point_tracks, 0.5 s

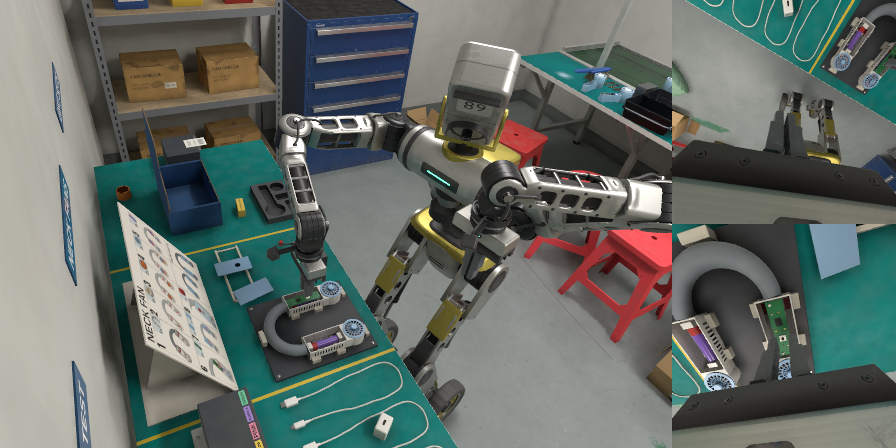R -75 163 1214, -8 76 64, -42 -61 67, 15. L 259 90 928, -8 75 65, -64 -54 55, 4. Base. Camera 983, 8 -76 -65
0: (307.5, 253.3, 1.137)
1: (308.2, 292.2, 1.202)
2: (302.9, 282.6, 1.225)
10: (486.3, 222.5, 0.850)
11: (463.8, 265.6, 0.935)
12: (473.6, 272.9, 0.922)
base: (0.000, 0.000, 0.000)

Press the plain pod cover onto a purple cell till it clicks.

0: (265.2, 242.2, 1.140)
1: (272.9, 287.4, 1.193)
2: (259.5, 266.0, 1.244)
10: (486.1, 222.5, 0.850)
11: (463.1, 265.1, 0.936)
12: (474.1, 273.3, 0.921)
